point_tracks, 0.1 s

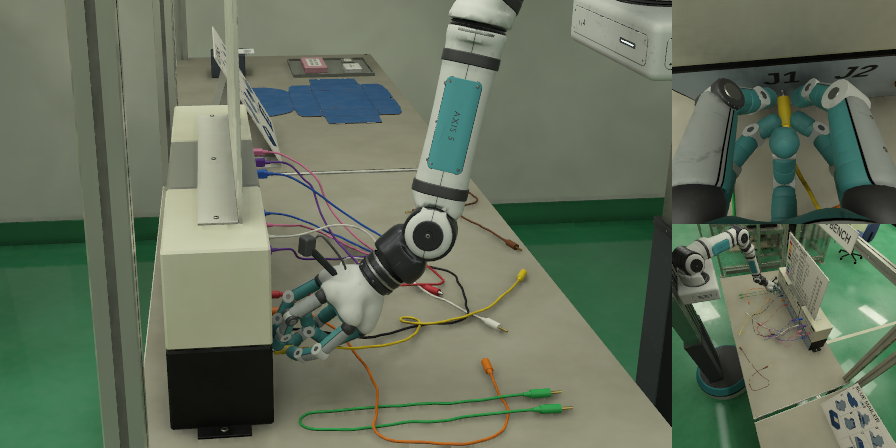R -62 170 1410, -74 63 21, 52 35 78, 23, tips 0 -25 147, 24 -8 146, 10 9 143, 13 -17 93, -10 -2 141. Base. Camera 716, 0 -94 -35
0: (355.5, 291.9, 1.385)
1: (281.7, 341.5, 1.393)
2: (299.1, 349.6, 1.427)
3: (0.000, -0.025, 0.147)
4: (0.024, -0.008, 0.146)
5: (0.010, 0.009, 0.143)
6: (0.013, -0.017, 0.093)
7: (-0.010, -0.002, 0.141)
base: (0.000, 0.000, 0.000)

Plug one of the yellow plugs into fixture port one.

0: (356.6, 296.5, 1.386)
1: (282.1, 342.5, 1.397)
2: (292.5, 348.5, 1.420)
5: (0.000, 0.000, 0.135)
6: (0.013, -0.017, 0.094)
7: (0.001, 0.002, 0.134)
